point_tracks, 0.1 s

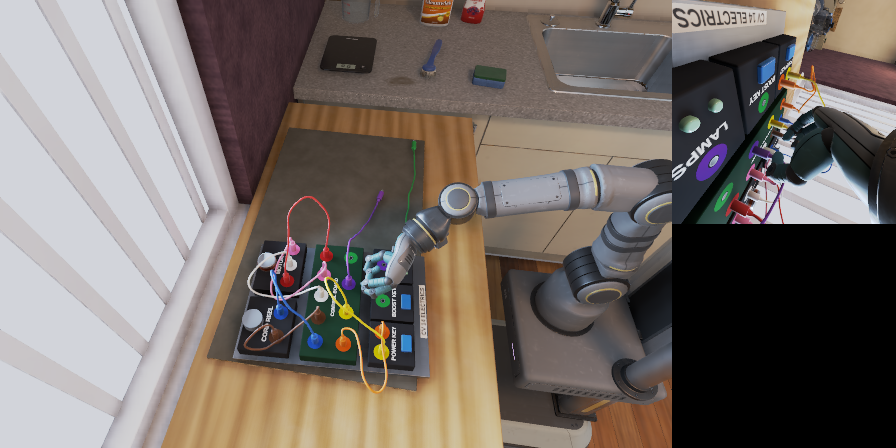R 48 98 735, -81 24 54, -19 76 -62, 10, tips 14 23 91, 14 56 92, 5 36 62. Base. Camera 1623, -1 -61 -79
0: (420.2, 263.9, 0.670)
1: (361.7, 268.7, 0.744)
2: (359.3, 282.4, 0.725)
3: (0.014, 0.023, 0.091)
4: (0.014, 0.056, 0.092)
5: (0.005, 0.036, 0.062)
base: (0.000, 0.000, 0.000)

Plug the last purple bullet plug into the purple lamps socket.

0: (423.7, 263.1, 0.663)
1: (365.7, 266.6, 0.741)
2: (362.4, 280.2, 0.722)
4: (0.014, 0.056, 0.091)
